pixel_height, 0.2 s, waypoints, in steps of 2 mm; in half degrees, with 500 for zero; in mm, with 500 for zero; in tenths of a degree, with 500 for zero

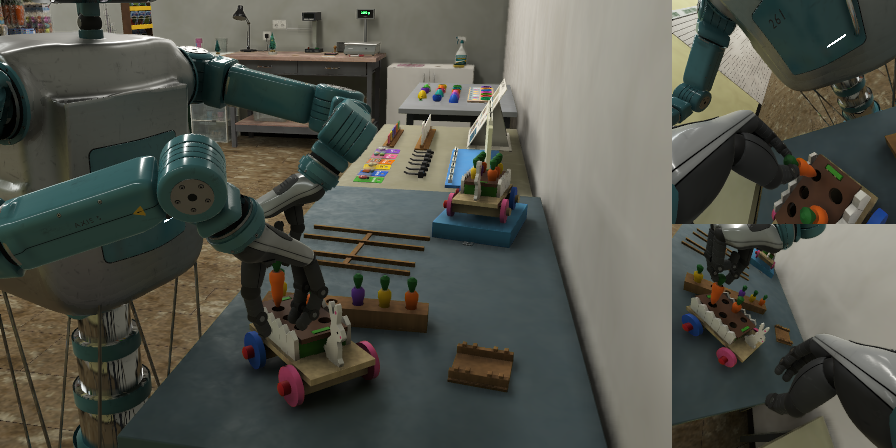R -64 360 709, 0 100 1, 81 -1 58, 30, tips 15 25 124, 24 69 125, 6 69 125. L -93 378 956, -3 100 -1, 96 3 29, 5, tips 15 -32 124, 16 -59 125, 6 -45 63. Base. Camera 1403, 0 32 95, 100 0 0

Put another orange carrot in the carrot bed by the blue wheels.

R281320521499501500501t501499500i500500500m500500500 L276261510500501500495t501490497i501509497m500500500 B500501500
